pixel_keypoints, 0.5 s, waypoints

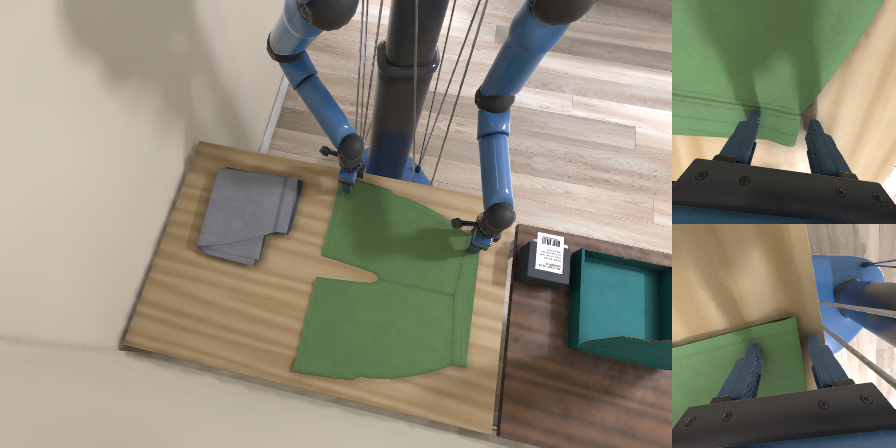R 45 -139 1384, 2 33 94, 30 -90 31, 56. L 428 53 1310, 1 32 95, 33 -89 30, 56. Base. Camera 1280, -2 -33 -94

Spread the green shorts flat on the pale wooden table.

R513411504509451503516421503 L648507504639508504633541504 B500500500
